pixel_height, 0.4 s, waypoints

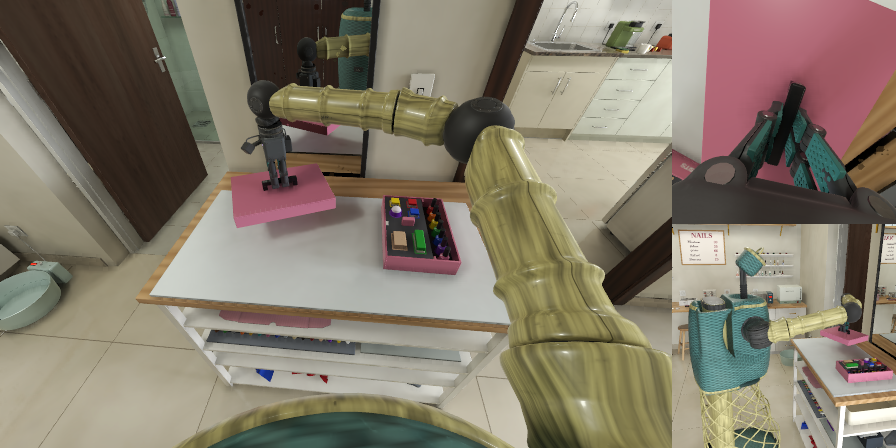R -173 451 686, 0 100 0, -31 0 95, 15. Base. Head -7 43. Camera 618, 0 68 73, 100 0 0

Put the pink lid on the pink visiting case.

R326182175499456500493
